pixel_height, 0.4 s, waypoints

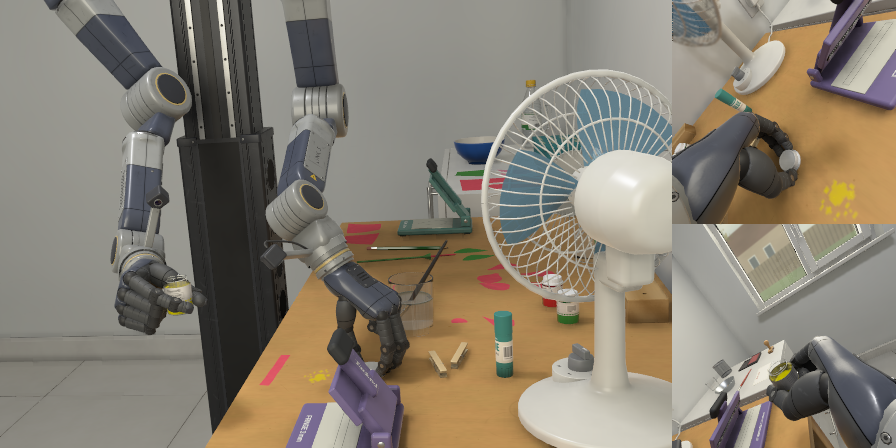R -206 317 984, 78 28 -55, -52 -20 -83, 0, tips 24 34 122, 17 53 123, 7 46 60, -10 43 55, -22 42 50. L 14 448 1084, 0 100 0, -85 0 53, 23, tips 14 -28 124, 24 -66 125, 7 -66 125, -10 -43 56, -22 -42 51. Camera 462, -2 22 97, 100 8 0

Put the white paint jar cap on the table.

R187307145500501500499t497529488i504478489m499499503r500500500l501499501 L370363014500500500506t500504500i500496500m500496500r500500500l500500500
